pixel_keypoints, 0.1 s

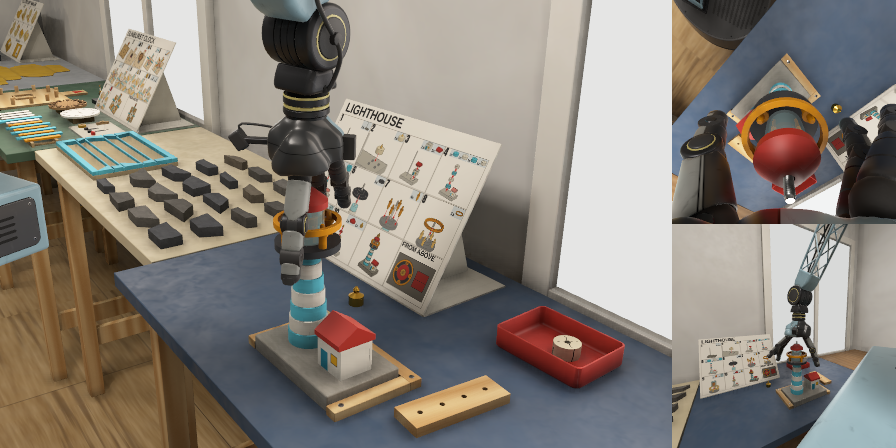R -40 19 1013, -1 91 42, 19 -41 89, 152, tips 0 -91 177, 30 122 159, 0 89 178, -30 121 160. Camera 576, 0 -93 -37

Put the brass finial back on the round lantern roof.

R470391498t500497499i500502498m500501500r500503497
